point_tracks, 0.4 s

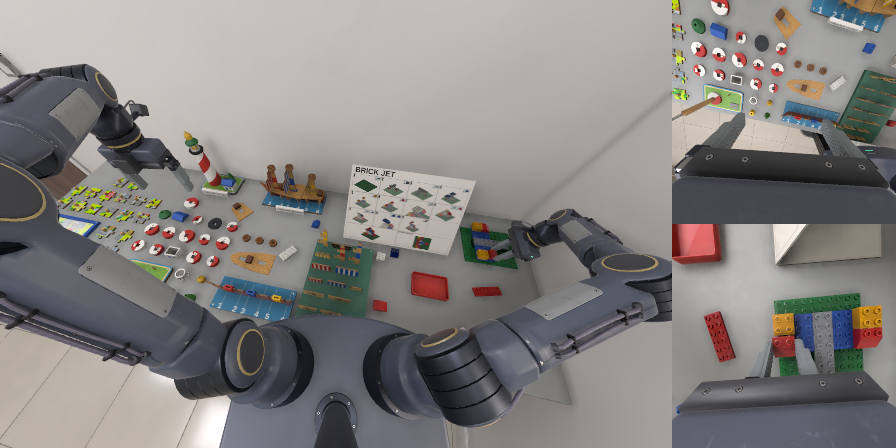R 588 107 818, -33 48 81, 18 -81 55, 31. L -428 -98 560, 0 57 82, 100 5 -3, 110. Base. Camera 805, 0 -56 -83
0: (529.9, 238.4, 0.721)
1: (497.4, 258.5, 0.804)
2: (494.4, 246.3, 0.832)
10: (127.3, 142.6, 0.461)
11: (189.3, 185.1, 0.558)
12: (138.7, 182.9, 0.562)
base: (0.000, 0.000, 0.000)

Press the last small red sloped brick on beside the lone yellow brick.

0: (526.5, 239.1, 0.729)
1: (494.0, 255.3, 0.822)
2: (492.9, 250.5, 0.833)
10: (127.3, 142.6, 0.462)
11: (189.3, 185.0, 0.558)
12: (138.8, 182.9, 0.563)
